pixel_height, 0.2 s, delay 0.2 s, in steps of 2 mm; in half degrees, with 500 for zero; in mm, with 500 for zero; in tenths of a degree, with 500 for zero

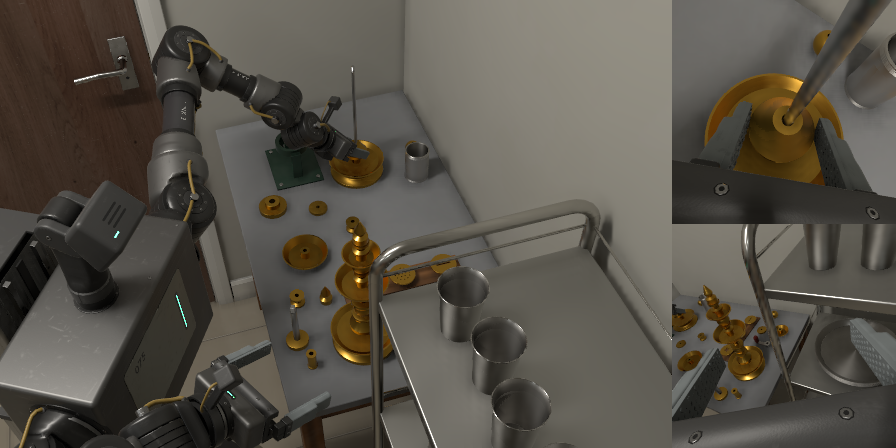R -104 903 547, 69 35 64, 69 -5 -72, 110. L -15 1275 1404, 55 69 46, 64 0 -77, 55. Base. Camera 2112, -4 74 67, 100 5 0

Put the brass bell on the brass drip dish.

R290375604500500500500 L354149415500500500521 B500500500
